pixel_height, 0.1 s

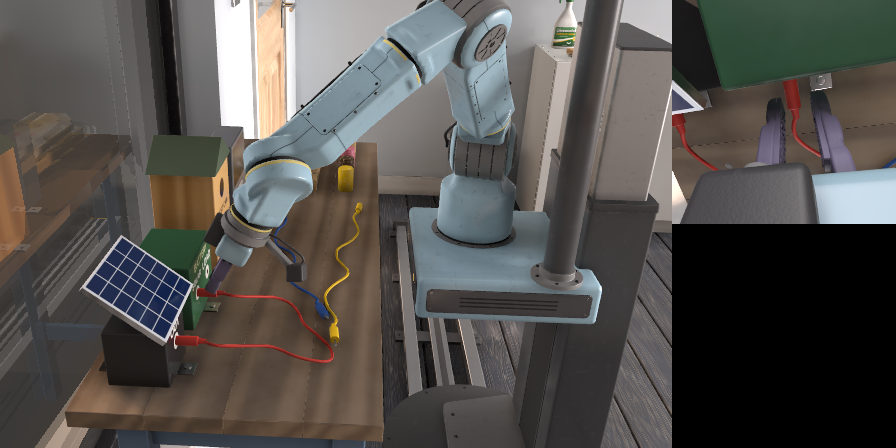R -163 487 836, -48 88 1, 3 0 100, 21. Base. Camera 553, 1 43 91, 100 -2 0

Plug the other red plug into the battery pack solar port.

R233269086501484499500
